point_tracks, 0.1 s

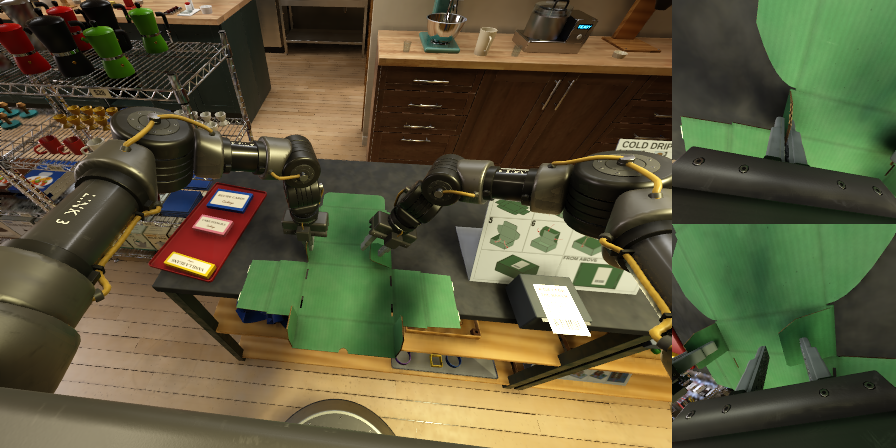R 102 68 737, -42 56 72, 90 33 26, 44. L -76 60 751, 0 65 76, 100 7 -6, 2. Base. Camera 654, 0 -64 -76
0: (397.4, 223.2, 0.651)
1: (361.7, 244.0, 0.728)
2: (381.9, 251.3, 0.745)
10: (304.1, 215.8, 0.659)
11: (311.6, 244.7, 0.750)
12: (303.9, 244.1, 0.751)
base: (0.000, 0.000, 0.000)

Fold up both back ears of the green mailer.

0: (394.8, 227.1, 0.661)
1: (359.6, 246.8, 0.738)
2: (379.5, 253.9, 0.756)
10: (304.2, 216.3, 0.661)
11: (311.6, 245.1, 0.752)
12: (304.6, 244.6, 0.753)
